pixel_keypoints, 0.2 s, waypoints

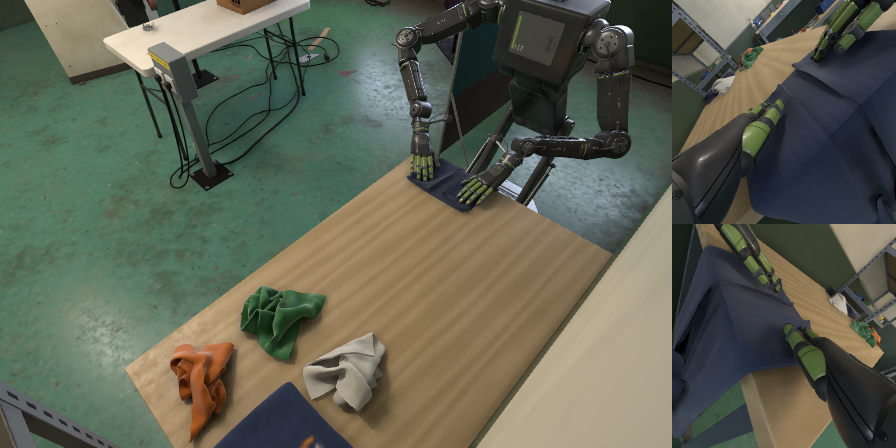R 336 -207 1584, 4 79 61, -3 61 -79, 30, tips 56 104 75, 27 143 97, 5 154 102, -18 145 97, -40 123 85. L 509 -98 1480, -11 73 68, 85 -28 44, 30, tips 56 -104 74, 27 -144 97, 4 -154 100, -17 -145 97, -40 -123 85. Base. Camera 1849, -5 -65 -76

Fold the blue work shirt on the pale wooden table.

R590376500586414498587421506t499500500i500500500m500492508r500500500l500500500 L652418502644456500636460504t501501500i500500500m500503504r499501501l500500500 B500500500
